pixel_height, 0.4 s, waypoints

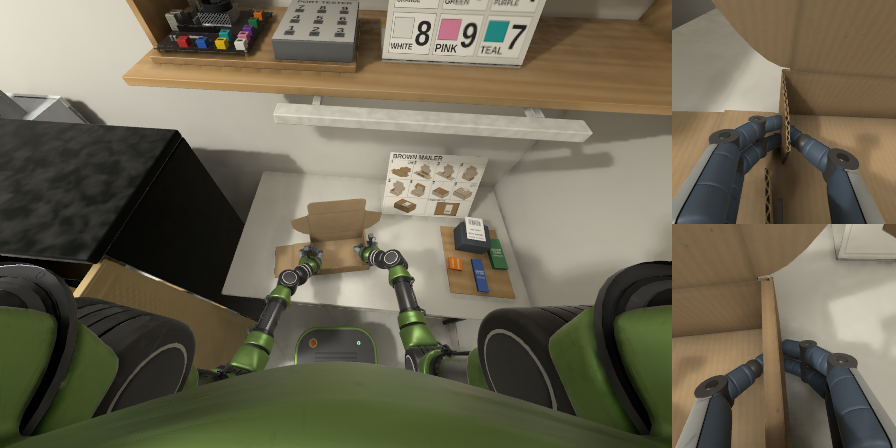R 134 925 429, -3 74 68, 100 -3 8, 5, tips 0 -17 144, 12 6 144, -12 5 144. L -106 911 402, -3 57 82, 100 -1 5, 0, tips 0 6 144, 12 -8 145, -12 -7 146. Base. Head 0 60. Camera 951, 0 86 50, 100 0 0

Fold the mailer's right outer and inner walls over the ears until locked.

R364245014509502499495t500509497i500497499m500496499 L311249032501501500500t500474484i500522490m500522488 B500500500
